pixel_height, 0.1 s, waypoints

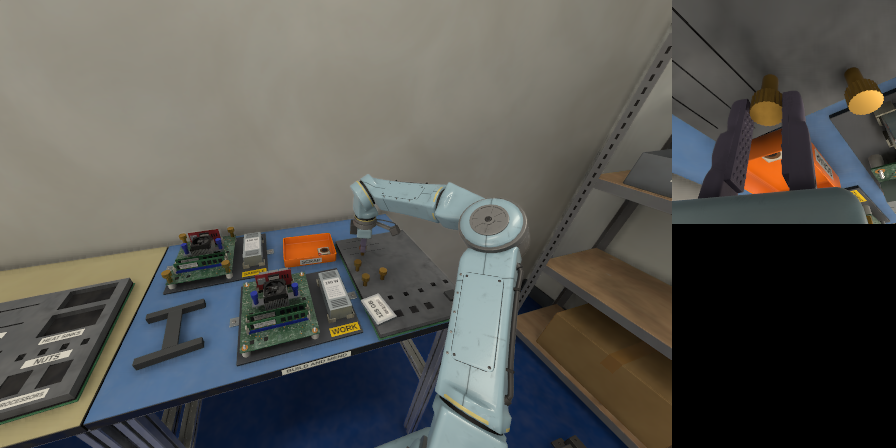R 87 478 622, 0 100 0, -9 0 -100, 22. Camera 527, 0 53 85, 100 0 0

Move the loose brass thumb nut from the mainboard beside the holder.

R362250038499500500494
